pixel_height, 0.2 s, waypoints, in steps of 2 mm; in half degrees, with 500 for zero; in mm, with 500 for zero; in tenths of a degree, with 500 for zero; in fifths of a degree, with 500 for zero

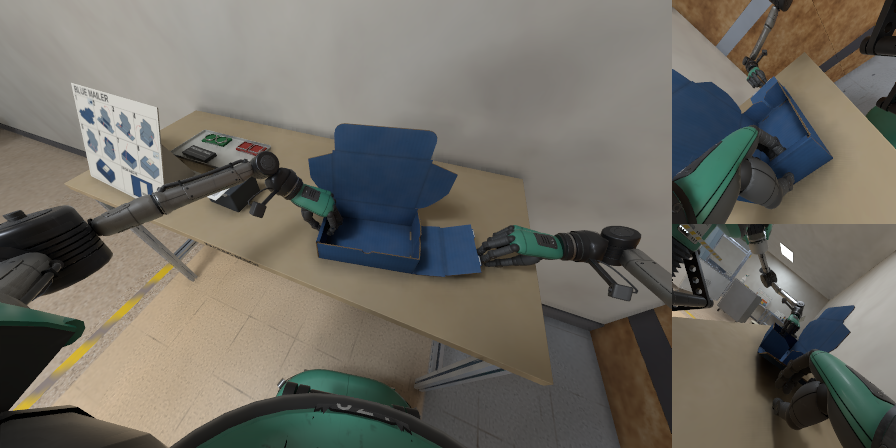R 361 490 281, -53 84 12, -82 -55 19, 12, tips 15 34 124, 24 62 125, 6 61 125, -10 40 66, -21 39 60. L -38 469 369, 12 99 2, -97 11 20, 8, tips 15 -37 121, 22 -60 124, 5 -59 123, -11 -42 56, -22 -42 51. Base. Head 10 45. Camera 1310, -1 77 64, 100 2 0

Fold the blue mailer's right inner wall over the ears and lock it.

R477257411499500500503t499496501i500500500m500500501r500500501l500500500 L323232412496500502492t501492497i500500500m500500500r501501503l501500501 B500500500
